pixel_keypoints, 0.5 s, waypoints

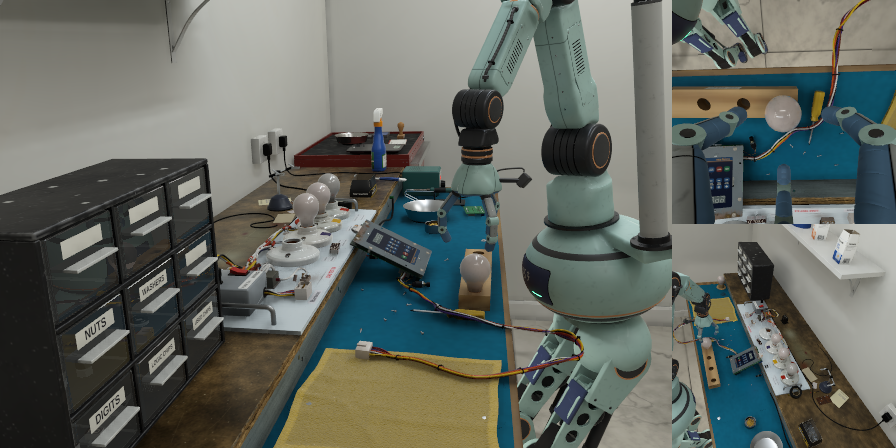R 277 25 1288, 4 96 27, -69 22 -69, 94, tips 0 -55 146, 48 28 147, -48 27 147. Base. Camera 1385, -4 -96 -27

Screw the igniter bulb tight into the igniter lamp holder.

R638453507650531503623549511t500508500i494496500m507496500 B500500500
